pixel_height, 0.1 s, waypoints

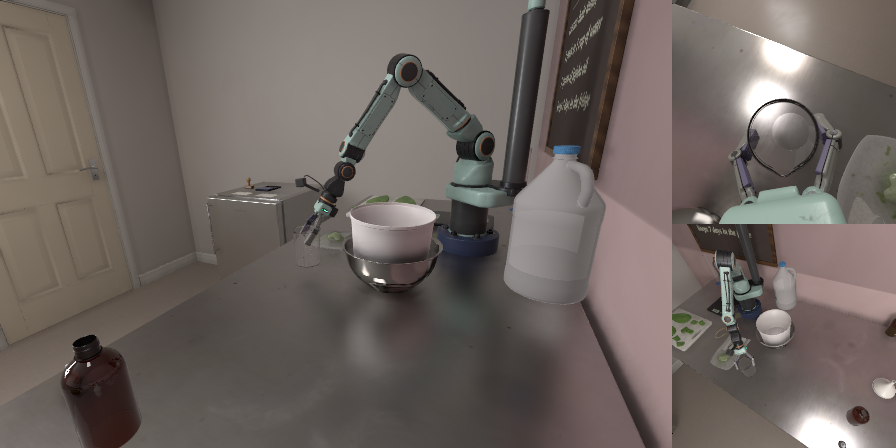R -90 275 790, -54 83 -14, -25 0 97, 69. Camera 350, -1 29 96, 100 3 0

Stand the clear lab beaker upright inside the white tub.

R306211145500500500490
